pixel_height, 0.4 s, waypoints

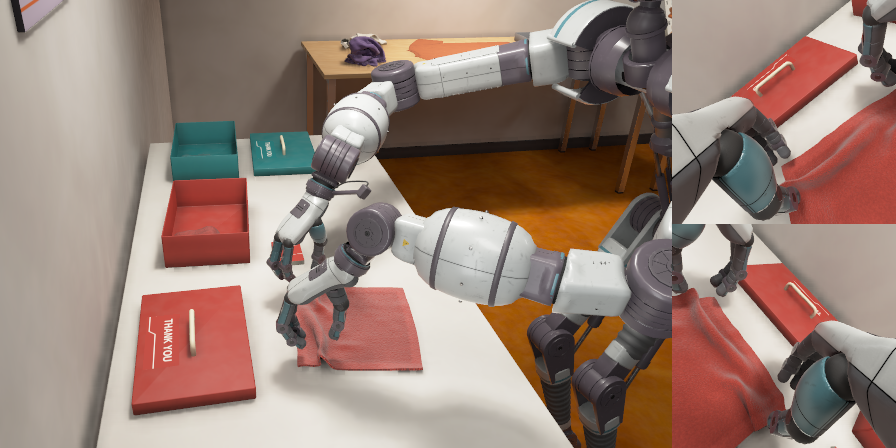R -58 724 1146, 7 100 5, -82 9 -57, 42, tips 21 27 153, 30 89 155, 6 89 155. L -21 725 931, 9 100 1, 99 -9 7, 42, tips 21 -27 153, 30 -90 155, 5 -90 154. Base. Camera 789, 1 47 88, 100 -2 0

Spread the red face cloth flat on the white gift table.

R304275048504555492500t500500500i500499500m500500500 L316338048500505492501t500501500i500500499m500500500 B500500500
